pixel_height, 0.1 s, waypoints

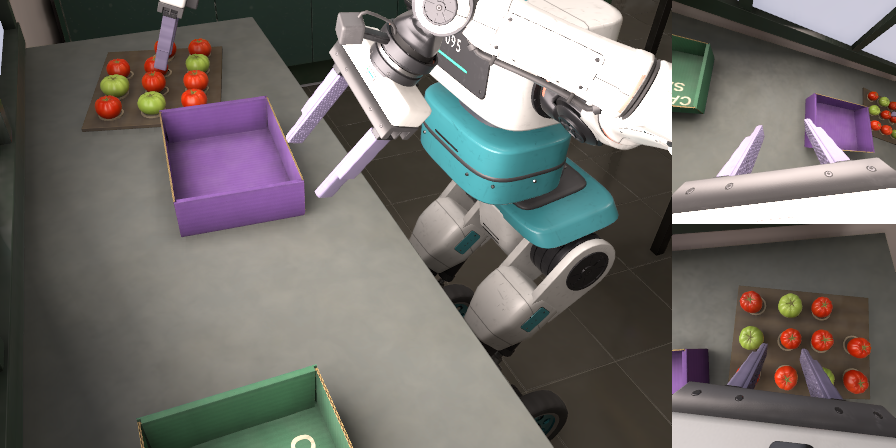R -357 575 1251, -33 94 1, -5 -2 100, 61. L -29 449 671, -55 83 12, -44 -41 80, 75. Base. Camera 673, 0 63 77, 100 0 0

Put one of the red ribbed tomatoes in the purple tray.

R137047095498509513505 L312160224500500500499 B500500500
